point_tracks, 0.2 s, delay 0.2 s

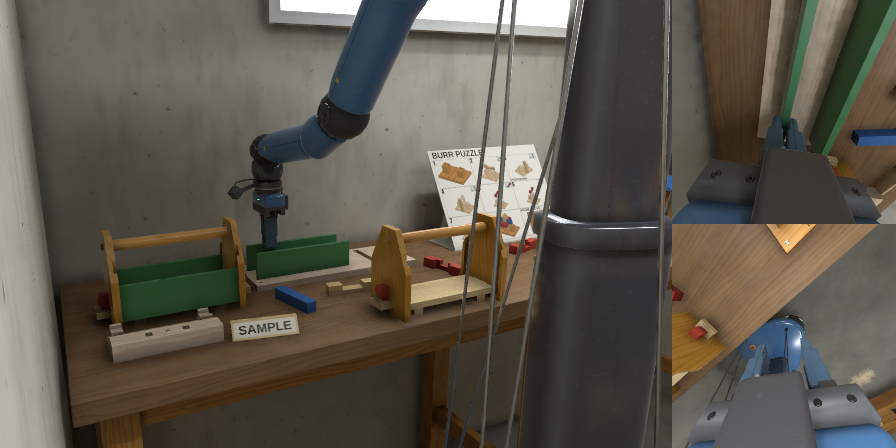R 547 8 1199, -2 93 38, 100 4 -3, 46. L -162 42 1370, 0 97 24, 46 22 -86, 9. Base. Camera 457, 0 -97 -24
0: (602.1, 172.8, 1.154)
1: (575.0, 226.0, 1.200)
2: (606.5, 227.3, 1.198)
10: (267.0, 192.1, 1.341)
11: (270.7, 241.8, 1.357)
12: (266.5, 238.9, 1.383)
base: (0.000, 0.000, 0.000)

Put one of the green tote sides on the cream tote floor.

0: (602.2, 172.8, 1.154)
1: (575.1, 226.1, 1.200)
2: (606.5, 227.3, 1.198)
10: (267.1, 186.8, 1.338)
11: (270.1, 236.3, 1.358)
12: (267.1, 234.4, 1.376)
